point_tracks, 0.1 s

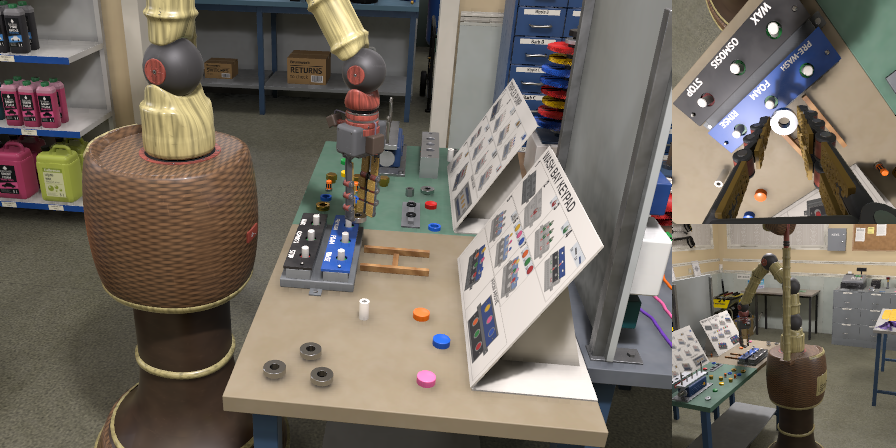R 46 -33 1361, -2 91 42, 72 -28 63, 34. Base. Camera 1498, 2 -90 -43
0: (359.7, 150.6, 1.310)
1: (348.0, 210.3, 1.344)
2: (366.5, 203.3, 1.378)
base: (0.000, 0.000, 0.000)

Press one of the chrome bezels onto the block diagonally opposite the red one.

0: (353.7, 142.7, 1.355)
1: (348.2, 198.4, 1.400)
2: (355.0, 195.9, 1.414)
